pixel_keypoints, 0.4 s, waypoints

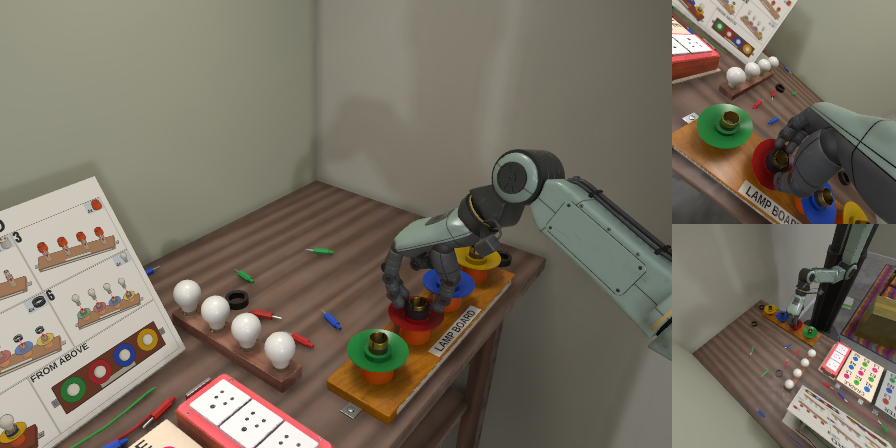R 128 117 846, -1 88 48, -84 -27 47, 38, tips 11 27 148, 33 82 150, 8 86 151, -13 52 68. Base. Camera 1447, 1 -88 -48

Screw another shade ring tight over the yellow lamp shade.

R610466532623577525581553535t507493501i498510499m500507499r500498510 B500500500
